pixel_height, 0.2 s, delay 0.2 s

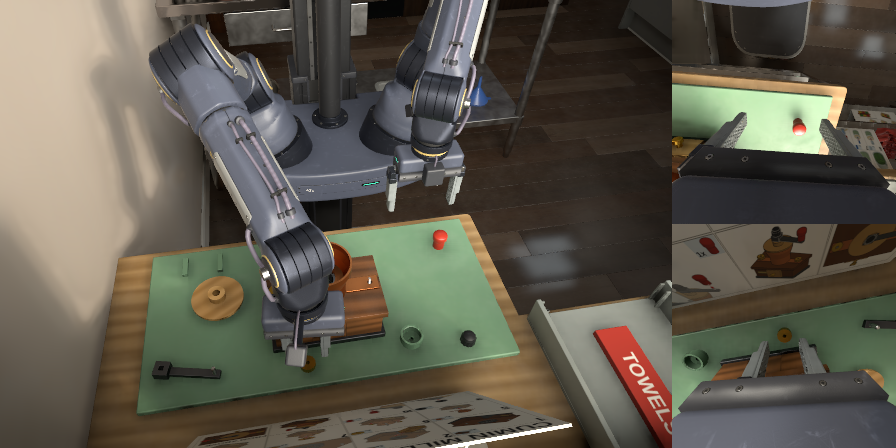R -47 687 371, 0 100 0, -100 0 -6, 42. L 157 654 662, 0 100 0, 99 0 16, 105. Base. Camera 758, 0 74 68, 100 0 0

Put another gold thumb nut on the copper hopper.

R306355046500500500500 L420199104 B500500500
